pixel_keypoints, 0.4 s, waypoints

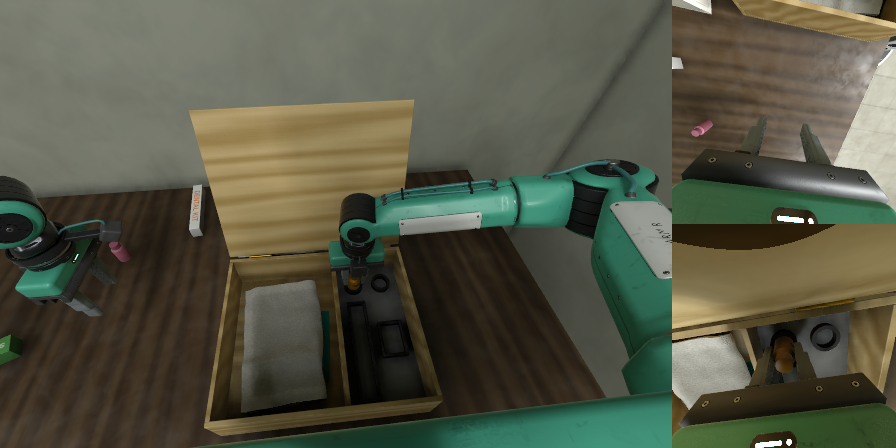R 42 127 709, 0 66 75, 99 -8 7, 29. L -409 122 529, 0 66 75, 9 75 -66, 50. Base. Head -6 49. Camera 688, 0 -66 -75

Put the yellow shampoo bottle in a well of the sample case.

R519533501503582500530578501 L217543500257631500274577500 B500500500
